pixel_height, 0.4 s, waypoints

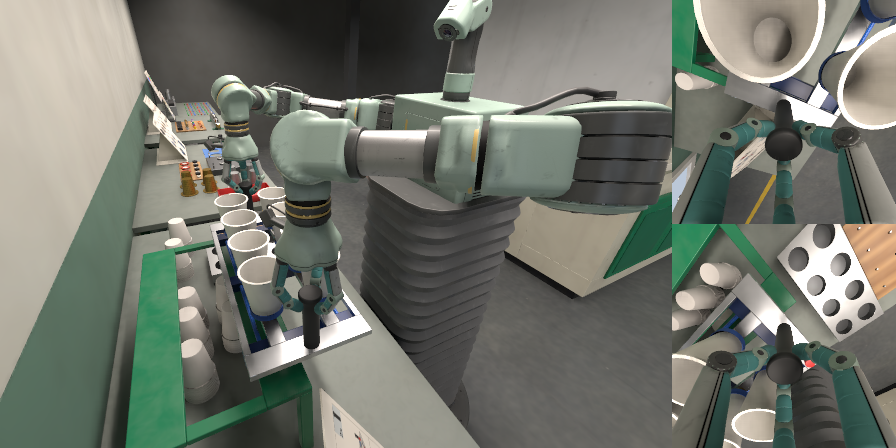R -241 341 787, 1 100 0, 71 -1 71, 21, tips 0 -18 145, 17 9 146, -16 9 145. L -31 342 360, 1 100 0, 19 -1 98, 21, tips 0 19 145, 16 -10 145, -15 -9 145. Base. Camera 708, 1 49 87, 100 -2 0

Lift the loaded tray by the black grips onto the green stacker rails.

R202193369500500501485t500521488i471484479m529485480 L237319367499500501485t500478487i473518480m525516482 B500500500
